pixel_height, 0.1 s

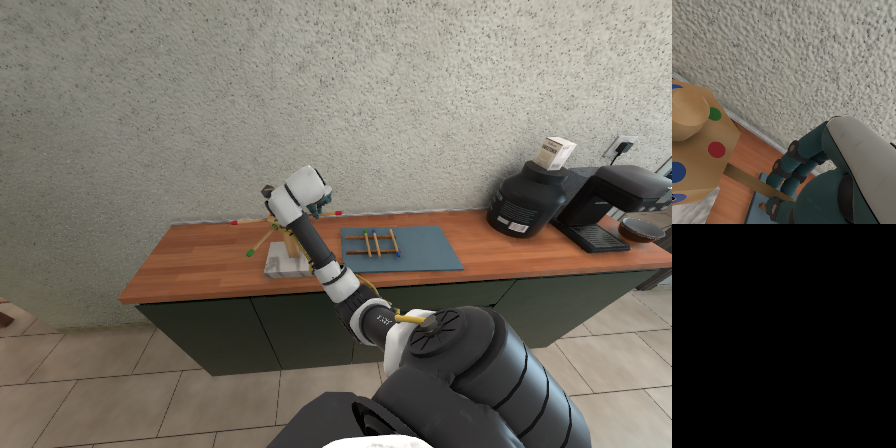R -64 433 567, 8 99 15, 0 -15 99, 4, tips 14 36 124, 23 54 125, 6 56 125, -10 43 56, -22 42 51. Base. Head -44 40. Camera 659, 0 65 76, 100 0 0

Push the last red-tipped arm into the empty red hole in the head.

R312212224500500500496t506517494i498492497m500492496r500500500l501499501 B500500500
